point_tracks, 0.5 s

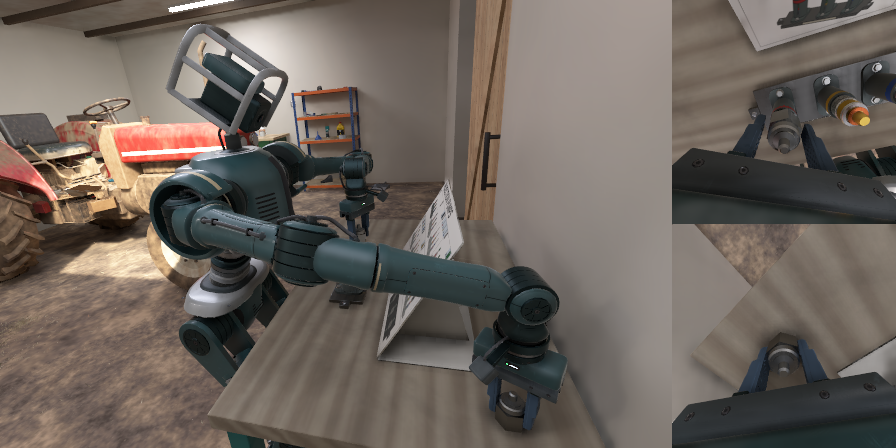R 272 289 506, 10 93 35, -72 -17 67, 38. L 72 35 1008, 9 93 35, -68 32 -67, 51. Base. Camera 495, -9 -93 -35
0: (517.6, 347.2, 0.464)
1: (531.5, 419.7, 0.486)
2: (490.7, 398.8, 0.525)
10: (355.7, 197.1, 0.965)
11: (350.9, 238.3, 0.984)
12: (365.3, 230.6, 1.031)
base: (0.000, 0.000, 0.000)

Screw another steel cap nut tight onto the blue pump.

0: (519.2, 340.8, 0.455)
1: (531.2, 413.9, 0.479)
2: (493.6, 395.1, 0.515)
10: (355.4, 192.1, 0.960)
11: (350.5, 233.6, 0.979)
12: (365.0, 226.0, 1.026)
